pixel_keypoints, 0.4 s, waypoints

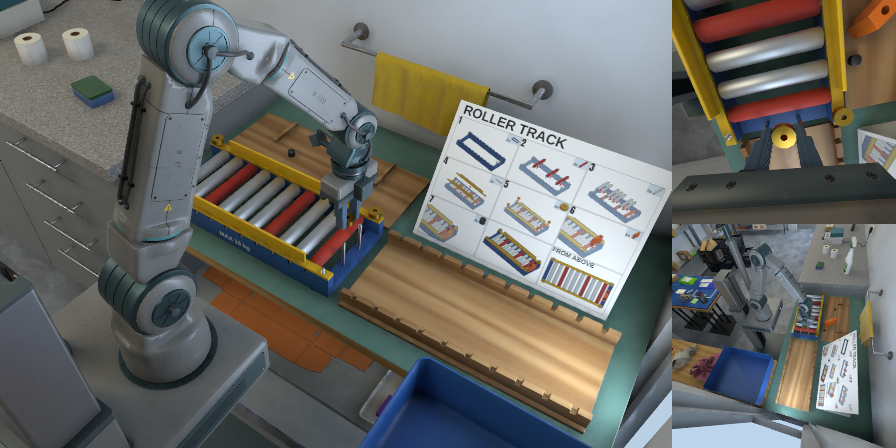R 23 -13 1137, -1 71 71, 66 -52 54, 28. Base. Camera 912, 1 -71 -70

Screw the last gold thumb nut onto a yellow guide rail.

R490465458491541466490529456
